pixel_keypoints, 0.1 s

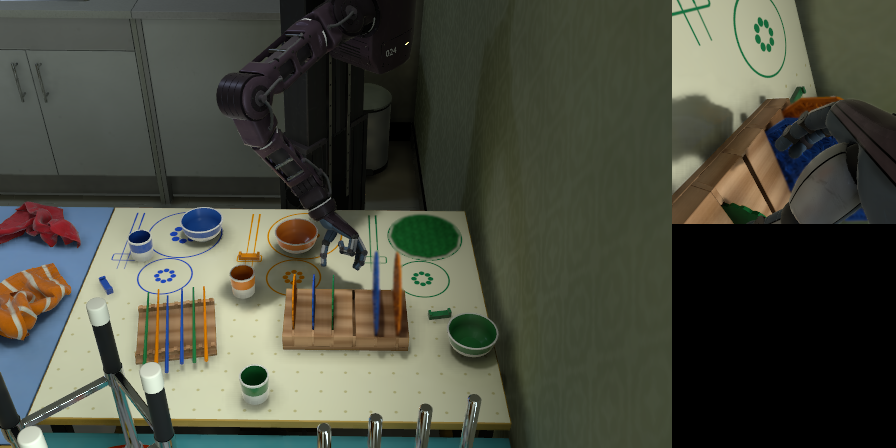R 11 88 1643, -10 99 9, 99 9 9, 60, tips 13 2 104, 20 73 105, 5 77 105, -9 33 56, -18 33 50. Base. Camera 1177, 1 -79 -61

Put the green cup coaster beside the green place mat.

R510478470486555473512561473t500512500i500488500m500488500r500500500l501500499
